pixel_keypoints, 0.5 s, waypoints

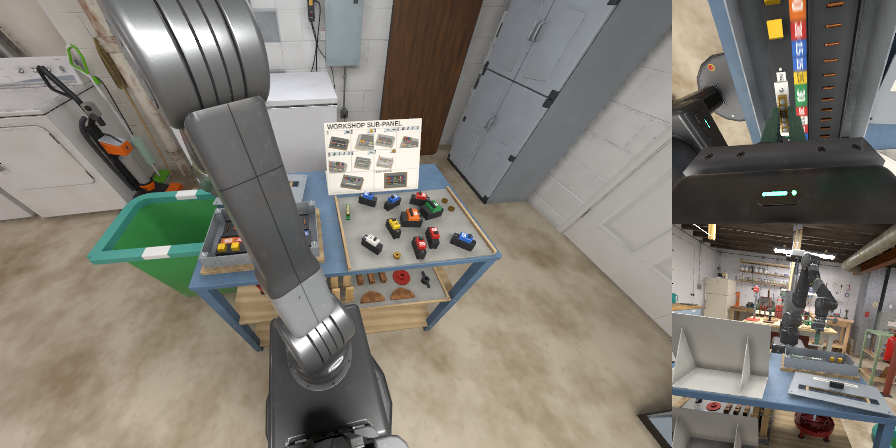R -236 6 716, 1 67 74, -10 -74 67, 11. Camera 667, 0 -67 -74

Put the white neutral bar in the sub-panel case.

R415480559424522556425515546
